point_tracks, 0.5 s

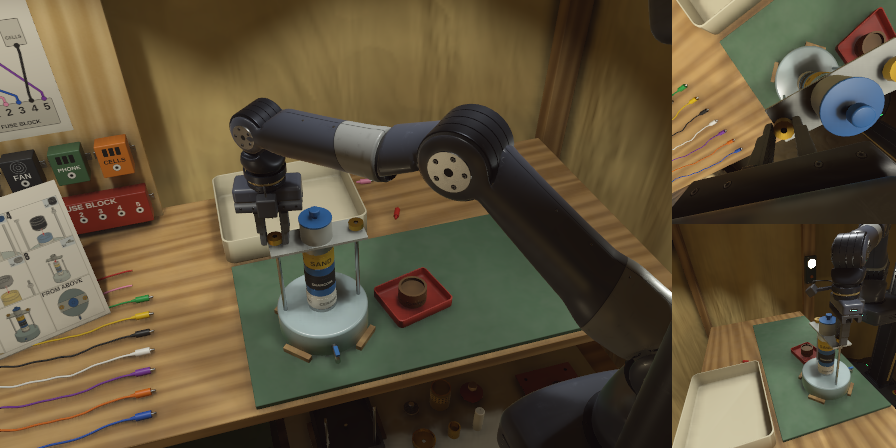R -108 22 1077, 5 77 64, 100 -5 -1, 27. Base. Camera 1761, -5 -77 -64
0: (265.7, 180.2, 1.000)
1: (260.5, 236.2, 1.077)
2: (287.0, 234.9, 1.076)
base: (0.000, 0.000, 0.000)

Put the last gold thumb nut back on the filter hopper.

0: (265.4, 180.7, 1.000)
1: (268.6, 230.1, 1.090)
2: (278.8, 241.9, 1.064)
